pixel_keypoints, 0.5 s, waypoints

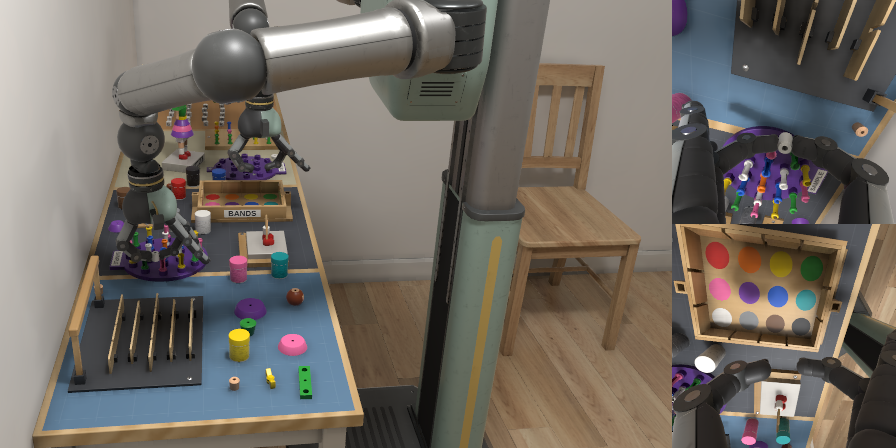R -169 -116 1591, -5 89 44, 95 -10 31, 23, tips 0 -21 129, 23 101 131, 0 19 130, -23 101 131. L -327 64 1317, 0 89 46, -95 14 -29, 9, tips 0 15 128, 23 -85 143, 0 -11 130, -23 -79 145. Base. Camera 723, 5 -89 -44

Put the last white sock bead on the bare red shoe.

R423342500t500500499i500503497m500499500r500502498 L377410546377499545387496543t500497498i500496497m500505498r500501500 B500500500
